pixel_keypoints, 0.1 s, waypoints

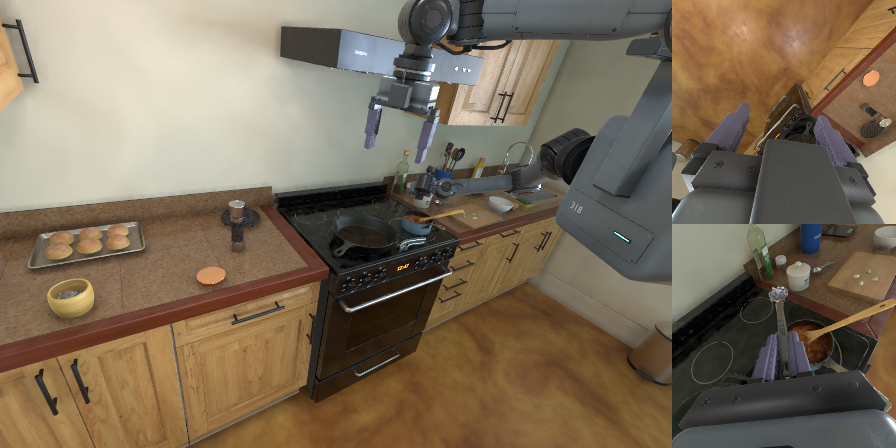R 386 -146 1476, 12 8 99, 97 21 -13, 16. L 112 -144 599, -14 87 48, -85 -35 40, 94. Base. Camera 1669, 13 -87 -47

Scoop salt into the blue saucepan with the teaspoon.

R583462505577468504582469505 B500500500
